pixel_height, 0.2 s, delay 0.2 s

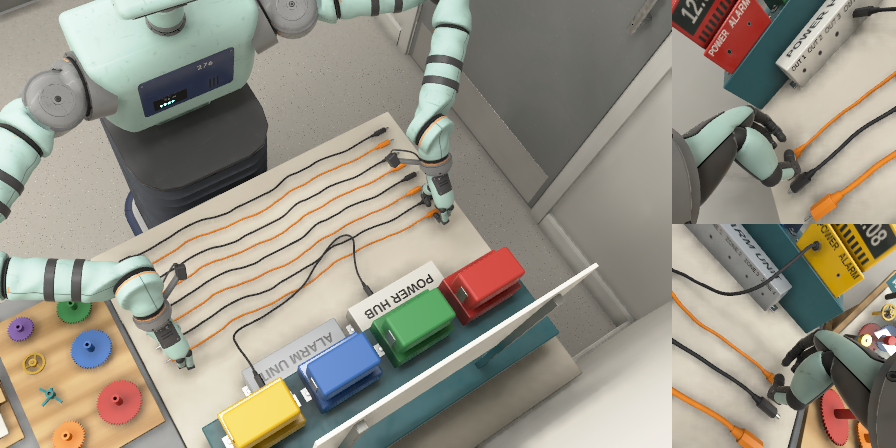R -188 1265 303, -2 100 3, 53 4 -85, 7, tips 14 25 91, 15 53 92, 6 37 62. L 301 1264 610, -2 100 3, -53 -4 85, 7, tips 15 -25 91, 15 -53 92, 6 -37 63. Base. Camera 1290, 7 91 41, 100 -8 0

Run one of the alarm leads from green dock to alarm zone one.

R186352000500500500499t500499500i500499500m500500500 L426216001500500500501t500501500i500500500m500500500
